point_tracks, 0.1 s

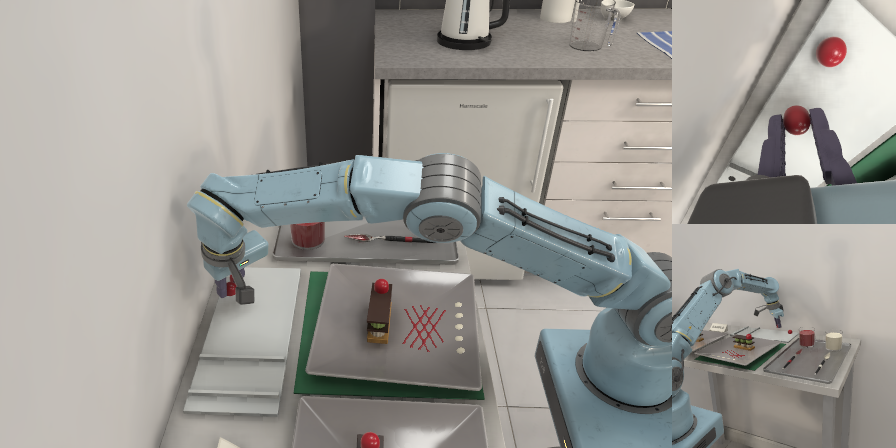R -191 111 1026, -11 72 69, 75 -40 53, 23. Camera 728, -2 -81 -58
0: (221.9, 238.7, 0.943)
1: (212.8, 293.5, 1.014)
2: (234.0, 282.1, 1.037)

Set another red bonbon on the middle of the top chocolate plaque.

0: (242.0, 231.3, 0.924)
1: (231.8, 286.9, 0.996)
2: (253.3, 276.4, 1.017)
